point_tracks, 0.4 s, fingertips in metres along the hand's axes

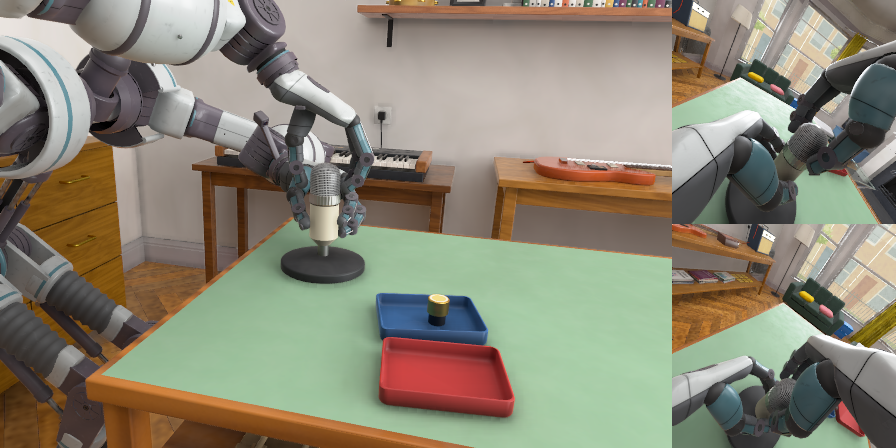R -17 -73 833, -3 95 30, 100 5 -6, 54, tips 22 21 154, 30 95 155, 6 95 154. L -21 -5 855, 1 68 -73, -100 -2 -3, 39, tips 23 -29 153, 31 -88 155, 7 -89 154. Camera 323, 3 -96 -29
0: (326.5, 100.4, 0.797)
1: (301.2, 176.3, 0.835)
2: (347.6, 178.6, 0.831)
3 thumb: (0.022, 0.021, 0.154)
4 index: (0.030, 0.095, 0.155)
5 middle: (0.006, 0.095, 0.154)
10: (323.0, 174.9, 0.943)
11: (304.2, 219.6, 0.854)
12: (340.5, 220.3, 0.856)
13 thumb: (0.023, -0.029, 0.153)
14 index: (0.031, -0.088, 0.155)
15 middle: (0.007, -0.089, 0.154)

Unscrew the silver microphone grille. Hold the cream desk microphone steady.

0: (328.2, 101.5, 0.797)
1: (311.9, 174.4, 0.860)
2: (341.6, 183.0, 0.806)
10: (322.8, 178.1, 0.945)
11: (308.5, 223.3, 0.857)
12: (335.5, 224.0, 0.858)
13 thumb: (0.023, -0.065, 0.141)
14 index: (0.029, -0.061, 0.147)
15 middle: (0.006, -0.074, 0.150)
